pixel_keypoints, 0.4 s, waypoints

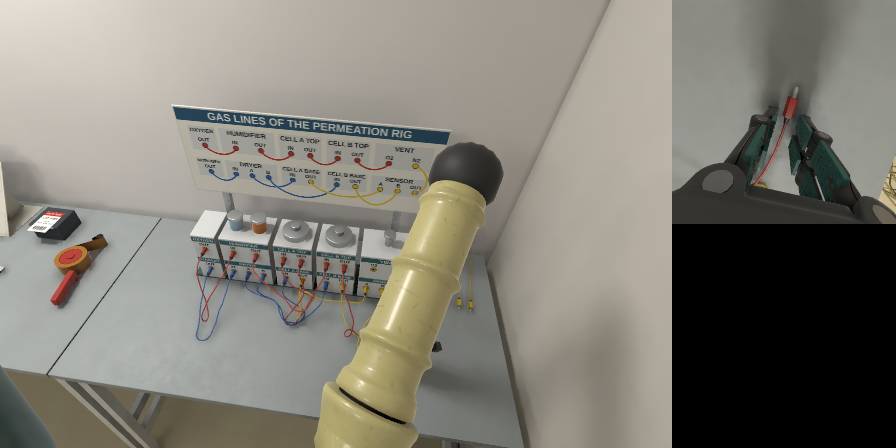R 204 425 1113, -4 73 68, -40 62 -68, 26. Camera 1945, 3 -73 -68

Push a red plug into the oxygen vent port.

R572683510567702509563722510
